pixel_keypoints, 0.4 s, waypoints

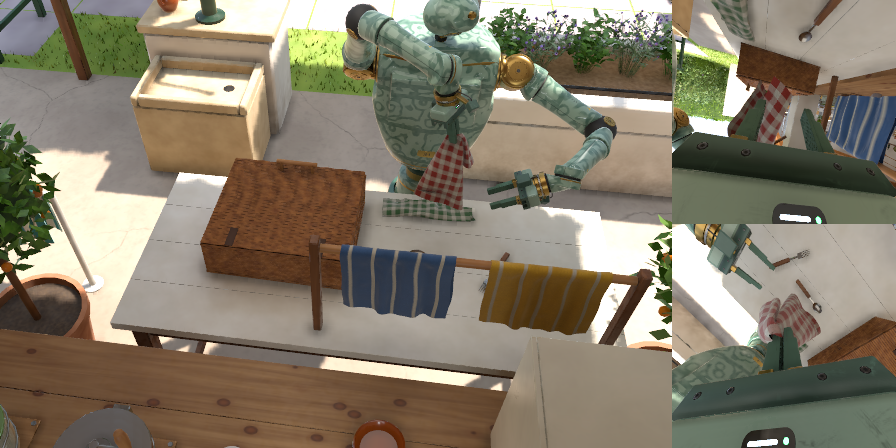R 316 -231 1654, 25 70 67, -61 65 -45, 2. L 452 -75 1780, -91 26 32, -4 73 -69, 50. Base. Camera 1474, 0 -68 -73

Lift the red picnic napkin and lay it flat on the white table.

R612312502620365501613374500 L691439510654474504647448504 B500500500
